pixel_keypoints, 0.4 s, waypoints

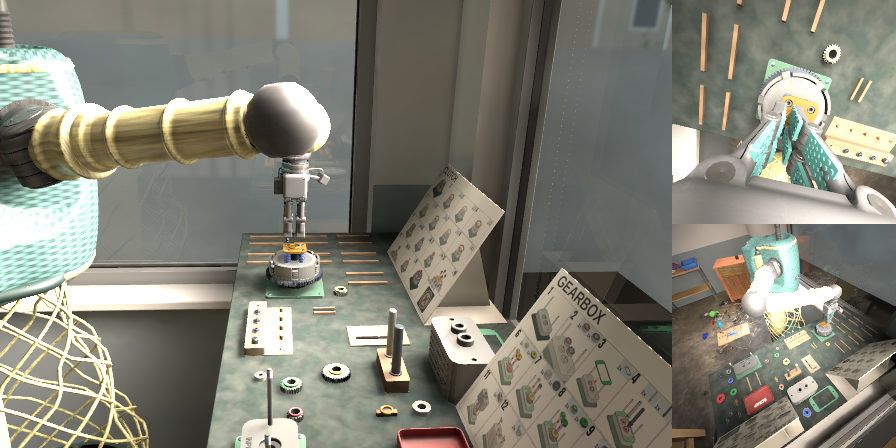R -102 15 1443, -4 95 32, 9 33 -94, 8. Base. Camera 640, 3 -94 -33

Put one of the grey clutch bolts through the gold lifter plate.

R457440500457509498458513503 B500500500
